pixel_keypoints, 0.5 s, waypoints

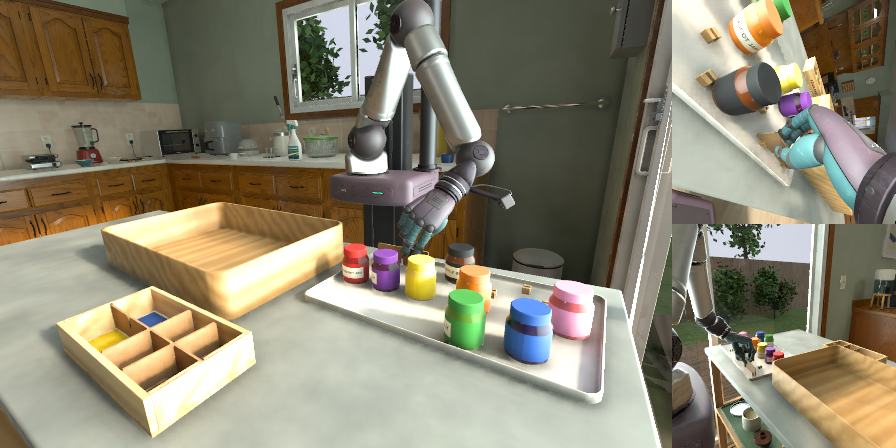R 161 60 716, -36 81 46, -59 18 -79, 0, tips 15 41 124, 24 53 125, 5 53 125, -10 40 63, -21 40 56. Base. Camera 298, -5 -96 -27

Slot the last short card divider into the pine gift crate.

R603456491577527496572531489t503524489i497489495m499487493r500501495l500501496 B500500500
